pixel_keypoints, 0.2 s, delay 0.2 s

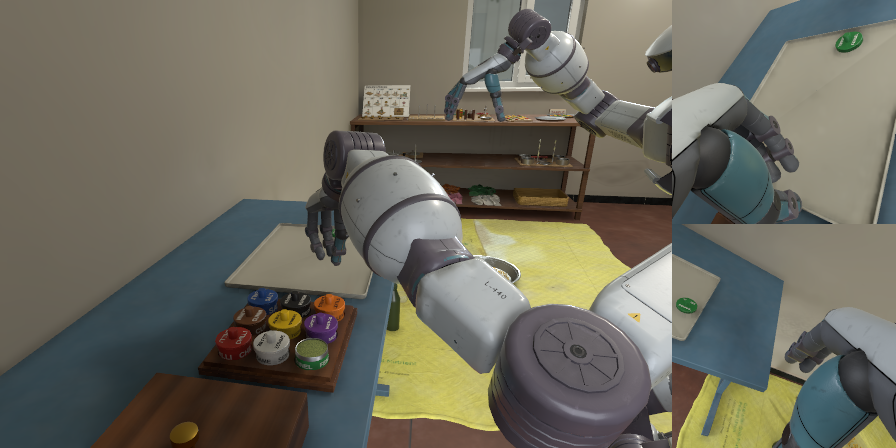R 400 -314 1240, 2 94 35, -91 -12 39, 119, tips 21 -14 152, 30 130 154, 6 130 155. L -11 59 891, 3 94 35, 56 28 -78, 19, tips 21 -38 154, 34 -77 155, 9 -78 154. Base. Camera 1265, -2 -94 -35

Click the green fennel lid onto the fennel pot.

R641271500662338500612336500 L497437612502516612493509603t500500500m500500500 B500500500
